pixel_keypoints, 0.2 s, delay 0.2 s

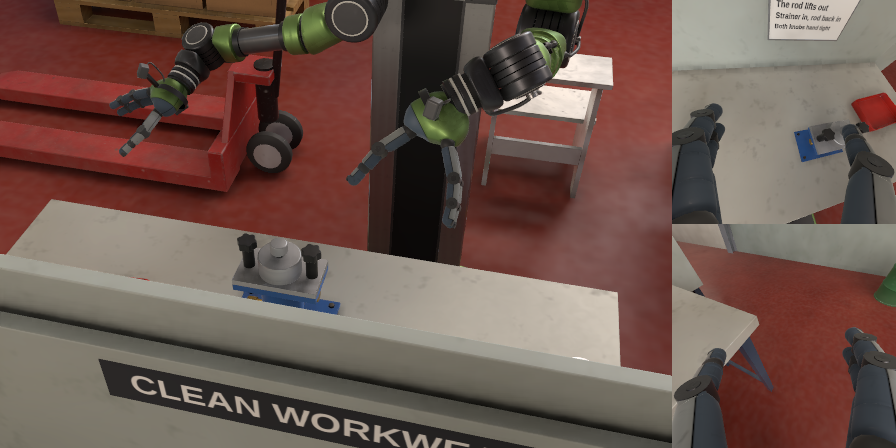R -434 -197 1566, -83 53 18, -28 -67 69, 126, tips 0 -75 146, 12 74 147, -12 74 147. L 93 -40 1068, -42 91 -2, -86 -39 32, 126, tips 0 75 145, 12 -74 147, -12 -74 147. Base. Camera 1835, -1 -75 -66

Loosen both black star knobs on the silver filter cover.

R335306499292387499286324499 L604341499522428499615488499 B494482505
